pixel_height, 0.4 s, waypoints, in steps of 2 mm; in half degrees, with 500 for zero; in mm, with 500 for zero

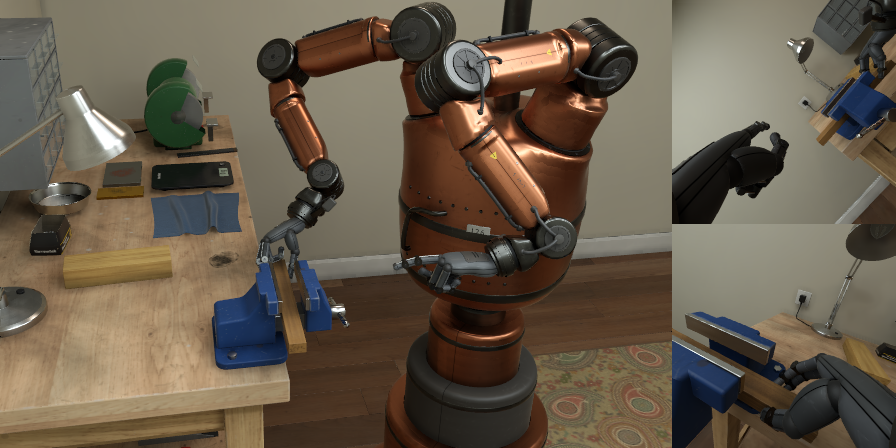R -96 752 1309, 7 82 -57, -98 -4 -19, 24, tips 13 20 104, 20 57 105, 5 56 105, -9 32 49. L 170 659 1076, -51 86 -9, 84 51 16, 0, tips 32 -70 72, 23 -120 81, 4 -33 54, -9 -32 49. Camera 1713, 1 44 90, 100 -2 0

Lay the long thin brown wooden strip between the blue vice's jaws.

R279274479500500500485t503528489i498486496m500483493r500500500 L430299525500500499500t500500500i500500500m500501500r500500500
